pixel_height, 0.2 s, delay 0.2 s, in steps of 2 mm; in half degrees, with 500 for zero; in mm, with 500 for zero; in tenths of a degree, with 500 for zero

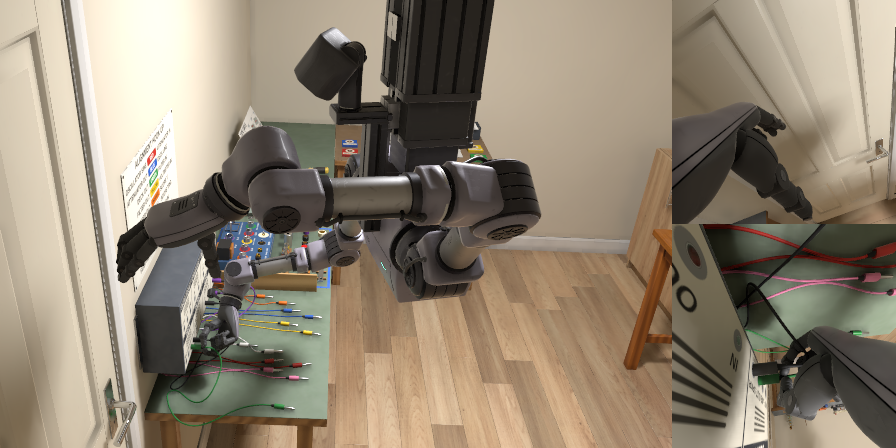R -322 1165 1450, -57 7 -82, 40 90 -20, 0, tips 14 42 108, 22 56 109, 5 45 63, -12 43 56, -28 40 51. L -206 484 780, -17 98 14, 98 16 8, 96, tips 15 12 123, 26 -105 124, 5 -106 125, -16 -106 122, -40 -102 103. Base. Camera 2103, 2 47 88, 100 -4 0

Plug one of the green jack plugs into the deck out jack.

R196346472500500502500t503509495i499487494m500500500r500500501l500500500 L170264810500500500500 B500500500
